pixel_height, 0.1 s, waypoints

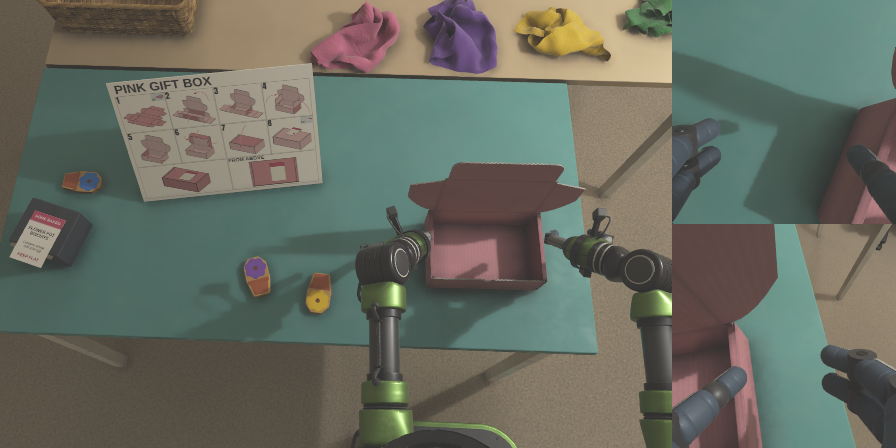R 486 1178 423, 12 82 55, 99 -5 -14, 56, tips 0 -37 145, 12 36 146, -12 36 146. L 116 1199 415, -13 91 39, 95 0 32, 96, tips 0 57 146, 12 -56 147, -12 -56 147. Base. Camera 1309, 0 93 36, 100 0 0

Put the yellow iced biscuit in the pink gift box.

R573236131500499500501t500499500i500500500m500500500 L336271085474414476510t500505500i500494500m500494500 B500500501
